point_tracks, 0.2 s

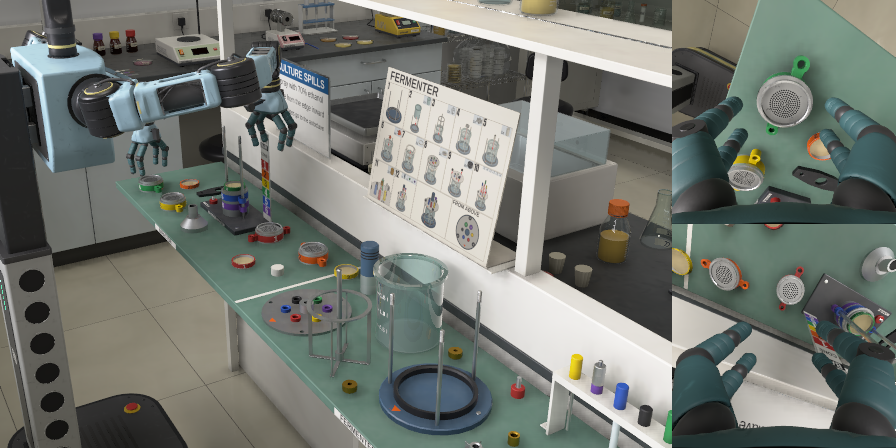R -161 -209 2093, 4 91 41, -84 -20 51, 60, tips 18 -38 131, 19 38 131, -19 38 131, -19 -38 131. L -565 -176 2503, 0 91 41, 53 -35 78, 78, tips 19 47 131, 19 -47 131, -19 -47 131, -19 47 131. Base. Camera 925, 0 -91 -41
0: (268.0, 94.1, 2.043)
1: (284.2, 142.7, 2.072)
2: (258.7, 138.1, 2.113)
3: (0.018, -0.038, 0.131)
4: (0.019, 0.038, 0.131)
5: (-0.019, 0.038, 0.131)
6: (-0.019, -0.038, 0.131)
10: (144.4, 126.7, 2.454)
11: (159.3, 160.2, 2.541)
12: (136.6, 169.7, 2.465)
13: (0.019, 0.047, 0.131)
14: (0.019, -0.047, 0.131)
15: (-0.019, -0.047, 0.131)
16: (-0.019, 0.047, 0.131)
base: (0.000, 0.000, 0.000)

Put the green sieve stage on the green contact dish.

0: (284.0, 117.6, 2.013)
1: (298.1, 167.7, 2.033)
2: (278.0, 160.5, 2.090)
3: (0.019, -0.039, 0.131)
4: (0.019, 0.039, 0.131)
5: (-0.019, 0.039, 0.131)
10: (144.5, 126.7, 2.454)
11: (159.4, 160.2, 2.541)
12: (136.7, 169.6, 2.465)
14: (0.019, -0.048, 0.131)
16: (-0.019, 0.048, 0.131)
